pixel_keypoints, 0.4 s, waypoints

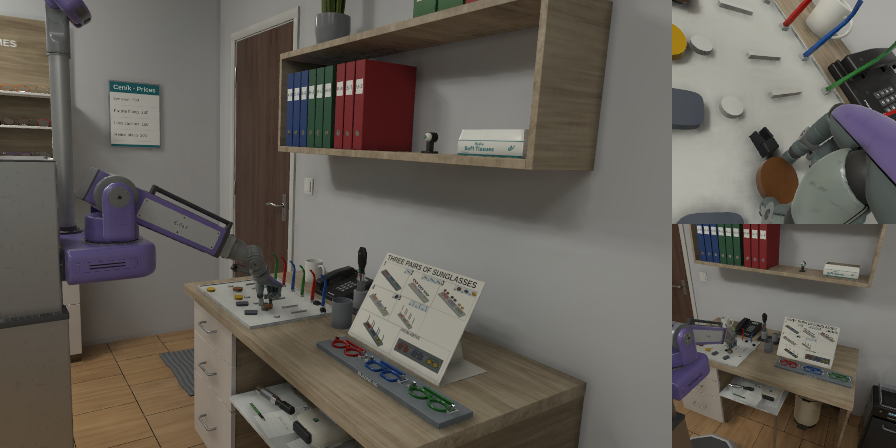R -255 296 1872, -4 99 15, 42 -12 90, 13, tips 15 30 122, 15 82 123, 7 33 81, -8 30 73, -17 31 64. Base. Camera 618, 4 -99 -15

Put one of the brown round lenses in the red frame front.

R430570500428618503431617497t501510497i501490500m500499494r500498494l501499495 B500500500
